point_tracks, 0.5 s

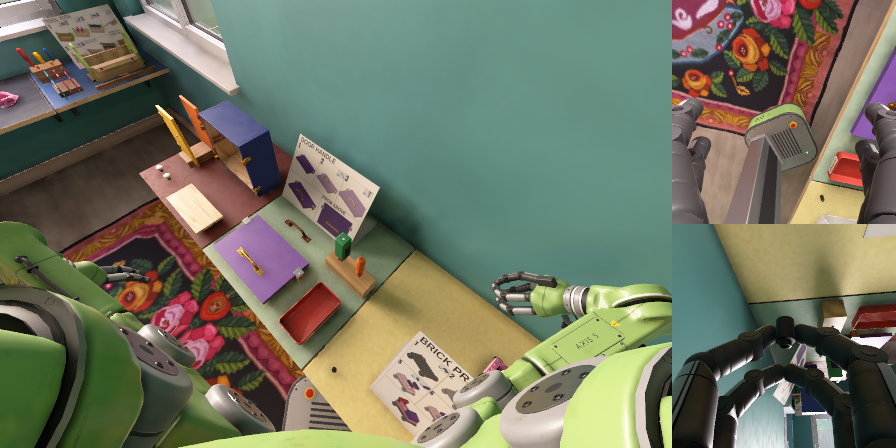R 421 168 678, -40 9 91, -75 54 -38, 10, tips 18 -11 146, 18 15 146, -18 6 143, -18 -6 143. L -531 184 635, 0 57 82, 51 -71 49, 126, tips 18 74 147, 18 -74 147, -18 -74 147, -18 74 147. Base. Camera 955, 0 -57 -82
0: (554.2, 296.7, 0.568)
1: (503.1, 285.1, 0.684)
2: (497.0, 292.6, 0.672)
3: (0.018, -0.011, 0.146)
4: (0.018, 0.015, 0.146)
5: (-0.018, 0.006, 0.143)
6: (-0.018, -0.006, 0.143)
10: (71.3, 280.8, 0.536)
11: (139.0, 275.6, 0.670)
12: (82.8, 327.9, 0.599)
13: (0.018, 0.074, 0.147)
14: (0.018, -0.074, 0.147)
15: (-0.018, -0.074, 0.147)
16: (-0.018, 0.074, 0.147)
base: (0.000, 0.000, 0.000)

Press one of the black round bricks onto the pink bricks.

0: (558.8, 346.8, 0.602)
1: (503.8, 337.2, 0.704)
2: (502.9, 344.5, 0.694)
3: (0.018, -0.001, 0.141)
4: (0.018, -0.001, 0.139)
5: (-0.018, -0.003, 0.139)
6: (-0.018, 0.002, 0.140)
10: (71.3, 280.7, 0.536)
11: (139.0, 275.6, 0.670)
12: (82.8, 327.9, 0.599)
